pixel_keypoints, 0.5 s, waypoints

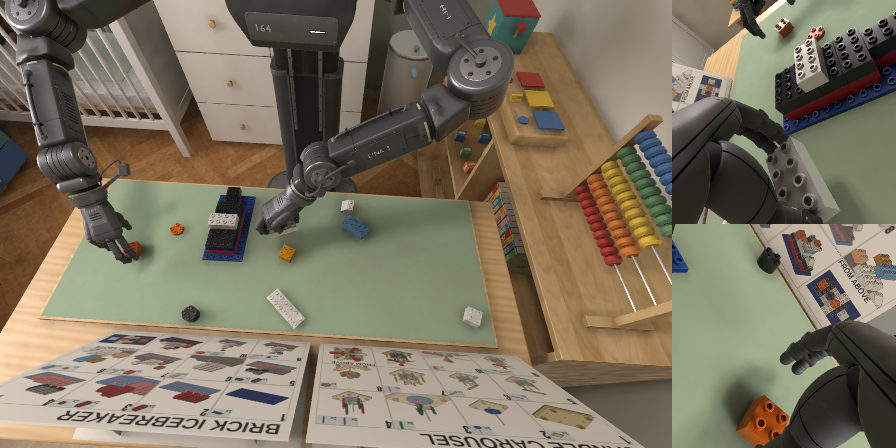R -478 42 710, -2 51 86, 40 79 -46, 76, tips 12 -5 104, 20 83 105, 5 84 105, -8 34 55, -18 33 50. L -126 0 701, -2 51 86, 94 -28 19, 57, tips 13 -5 105, 20 -75 105, 5 -75 105, -9 -36 47, -18 -35 43. Base. Camera 700, 3 -51 -86

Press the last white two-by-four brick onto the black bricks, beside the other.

R256489504289502506290557501t500500500i500501500m500500500r500500500l500500499 L374414521405466508377465528t504456488i499524497m500523495r500501501l500500500 B500500500
